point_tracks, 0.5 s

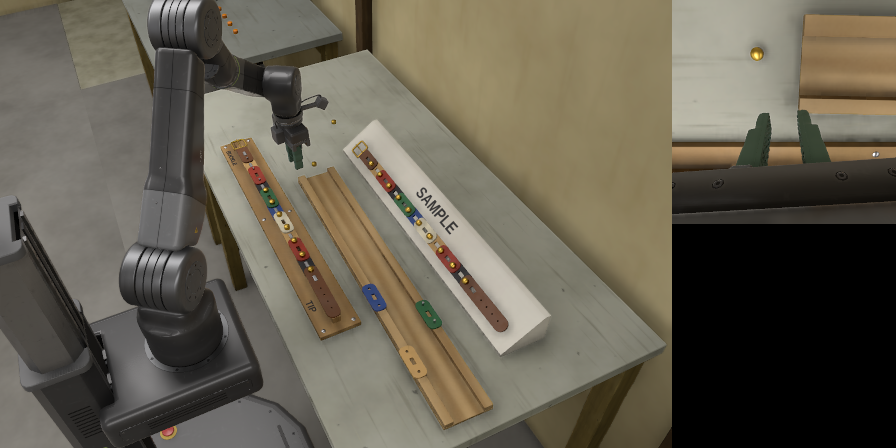R -102 -160 1547, 7 70 71, 48 60 -64, 25. Base. Camera 1020, -5 -71 -70
0: (288.4, 120.3, 1.462)
1: (290.6, 154.8, 1.561)
2: (298.6, 164.3, 1.532)
base: (0.000, 0.000, 0.000)

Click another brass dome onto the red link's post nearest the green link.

0: (307.9, 113.0, 1.507)
1: (307.9, 147.4, 1.605)
2: (315.9, 156.5, 1.576)
